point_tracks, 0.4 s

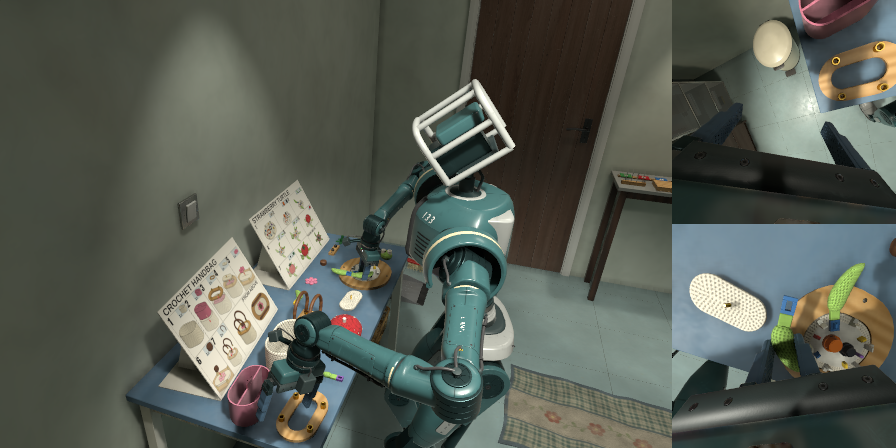R 98 182 1733, -15 85 50, -29 -52 80, 29. L -111 397 1026, -31 89 33, 76 2 65, 110. Base. Camera 1003, 2 -90 -45
0: (368.1, 245.6, 1.674)
1: (364.2, 277.0, 1.714)
2: (359.7, 268.9, 1.753)
10: (299.5, 362.2, 0.987)
11: (307.7, 399.5, 1.069)
12: (257.9, 413.6, 0.984)
base: (0.000, 0.000, 0.000)

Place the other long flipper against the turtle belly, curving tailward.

0: (374.1, 243.2, 1.688)
1: (369.9, 272.6, 1.737)
2: (369.6, 269.4, 1.754)
10: (299.5, 362.1, 0.987)
11: (307.7, 399.5, 1.069)
12: (257.9, 413.5, 0.984)
